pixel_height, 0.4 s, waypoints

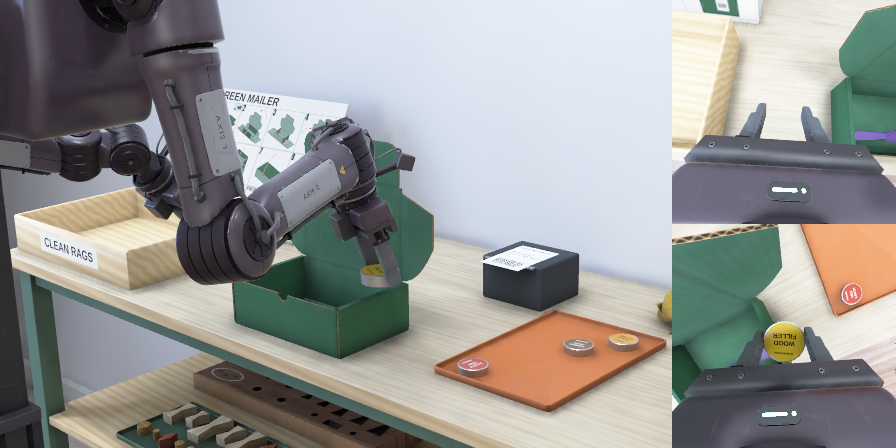R 50 509 1542, 28 95 12, 42 -1 -91, 57. L -244 498 1797, 47 74 48, 71 0 -70, 50. Base. Camera 631, -1 27 96, 100 4 0

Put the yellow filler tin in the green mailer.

R336255121500476500496 L202223133 B500500500
